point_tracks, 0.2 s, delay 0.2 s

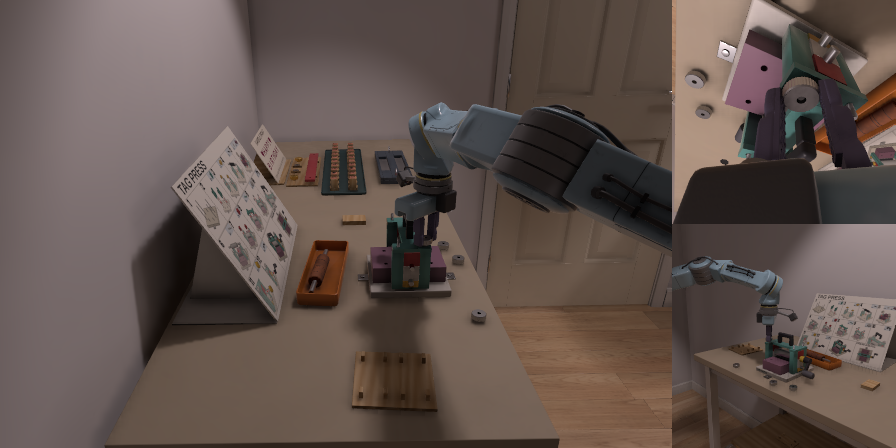R 176 19 938, 2 92 40, -78 27 -57, 25. Base. Camera 529, -3 -91 -41
0: (432.5, 172.1, 0.890)
1: (436.7, 230.1, 0.951)
2: (420.8, 236.8, 0.925)
base: (0.000, 0.000, 0.000)

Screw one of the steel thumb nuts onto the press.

0: (432.4, 173.4, 0.893)
1: (437.8, 229.6, 0.961)
2: (419.6, 239.7, 0.921)
